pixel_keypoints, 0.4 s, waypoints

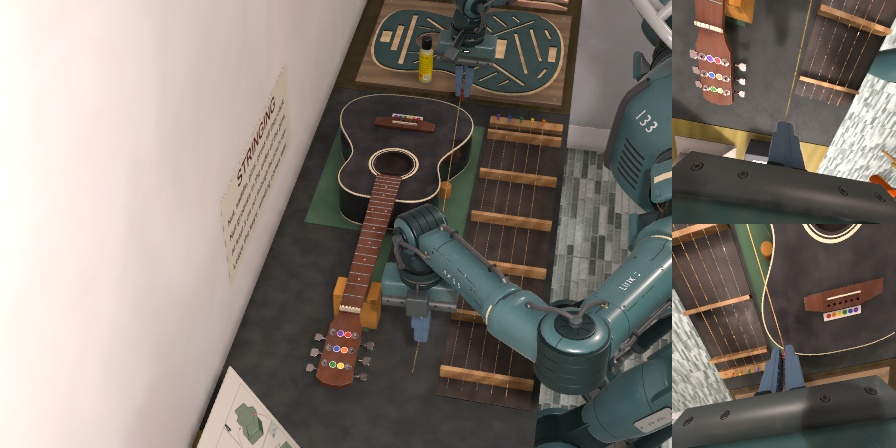R 256 -271 2071, 1 73 68, -97 -15 18, 5. L 131 166 1584, 6 76 65, 98 10 -20, 0. Base. Camera 2086, -2 -73 -69

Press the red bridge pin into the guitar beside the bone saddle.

R589235496590312497581310496 L540586494546674492533672492 B500500500
